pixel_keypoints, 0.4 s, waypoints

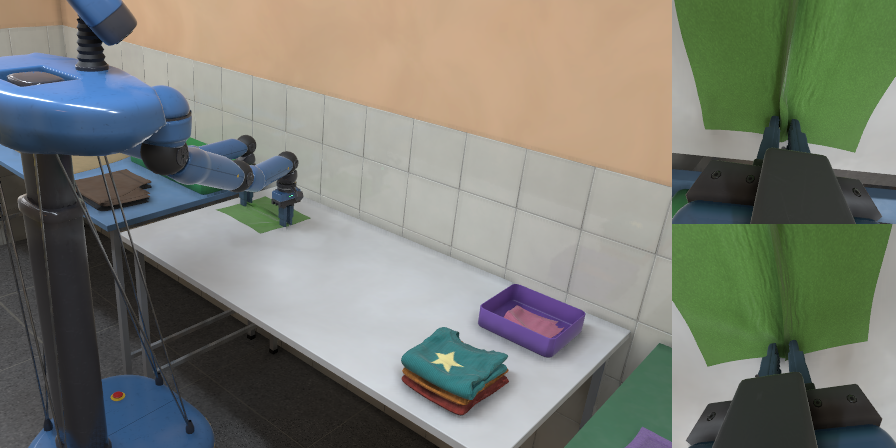R -178 -8 2323, -5 91 41, 72 -25 64, 16. L -340 -84 2477, -5 91 41, -73 25 -64, 16. Base. Camera 953, 5 -91 -40

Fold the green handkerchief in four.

R450450502446498503452495500 L409422502407468503412466500 B500500500
